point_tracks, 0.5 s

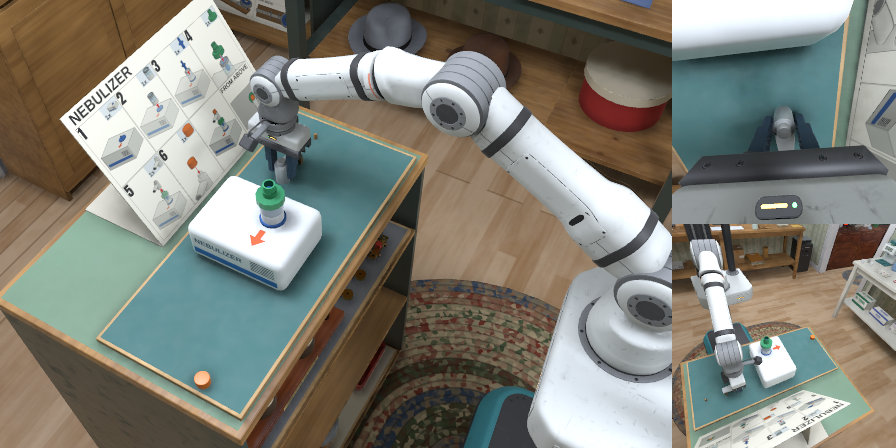R -106 -111 1441, 0 61 79, -87 -39 30, 32. Camera 1105, -1 -62 -79
0: (277.8, 123.4, 1.346)
1: (292.6, 171.8, 1.433)
2: (270.1, 162.1, 1.449)

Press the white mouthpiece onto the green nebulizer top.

0: (277.5, 118.0, 1.334)
1: (285.7, 164.2, 1.426)
2: (276.3, 160.3, 1.432)
